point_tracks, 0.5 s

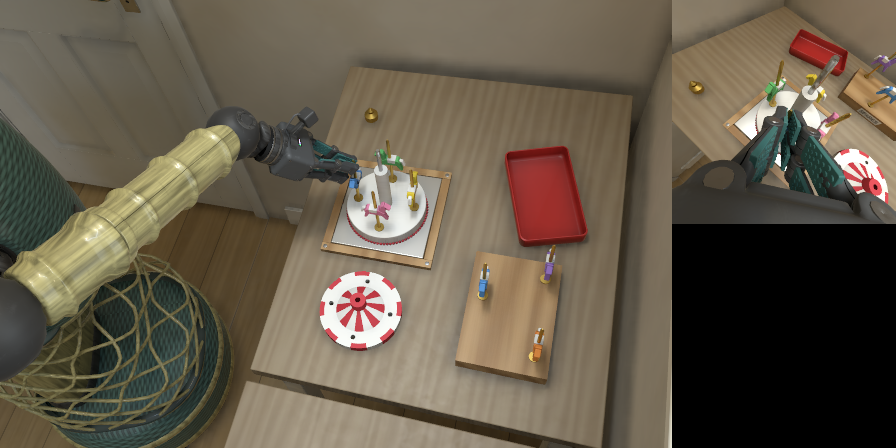R 12 -100 1251, 76 19 62, 20 83 -51, 5. Camera 1177, -15 -49 -86
0: (287.6, 150.3, 1.178)
1: (340.1, 162.0, 1.258)
2: (343.0, 172.9, 1.245)

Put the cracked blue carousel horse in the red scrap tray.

0: (283.2, 130.3, 1.128)
1: (338.3, 144.5, 1.207)
2: (340.2, 154.1, 1.198)
